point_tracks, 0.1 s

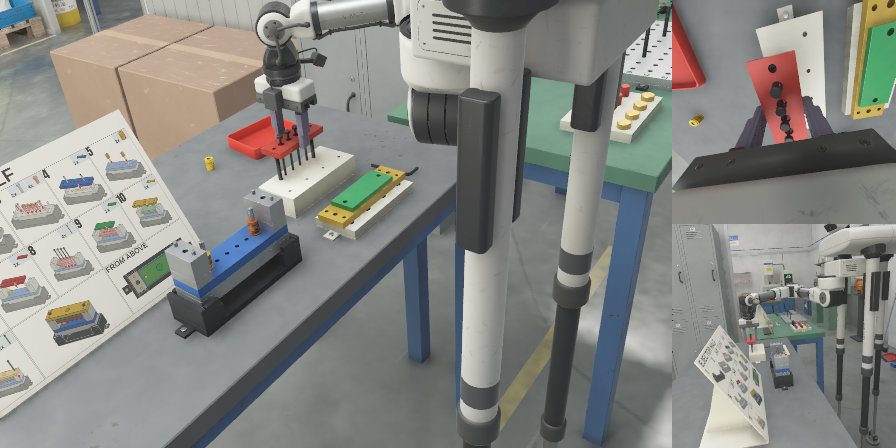R -85 -167 1312, 10 82 56, 79 28 -54, 50. Base. Camera 698, -10 -82 -56
0: (282.6, 78.6, 1.245)
1: (277.9, 133.1, 1.331)
2: (305.1, 140.6, 1.293)
base: (0.000, 0.000, 0.000)

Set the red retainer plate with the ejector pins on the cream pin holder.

0: (282.6, 78.9, 1.246)
1: (279.8, 134.0, 1.329)
2: (303.2, 140.4, 1.296)
